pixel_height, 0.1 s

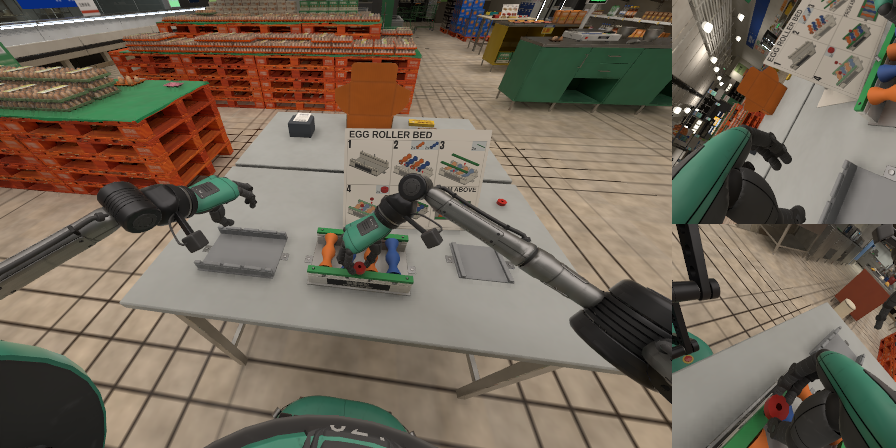R 51 449 298, 1 100 0, -97 1 -25, 20, tips 14 28 124, 23 64 126, 6 62 125, -10 43 56, -22 41 51. L -237 368 400, -2 91 42, -61 32 -72, 49, tips 15 -15 124, 24 -78 125, 6 -79 125, -10 -41 66, -21 -39 60. Base. Camera 541, -1 72 70, 100 1 0

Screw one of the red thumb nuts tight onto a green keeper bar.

R358265088500500500485t503519494i498487496m500494498r500500500l501499501 L239211173500500500501t500500500i500501500m500500500r500500500l500500499 B500500500
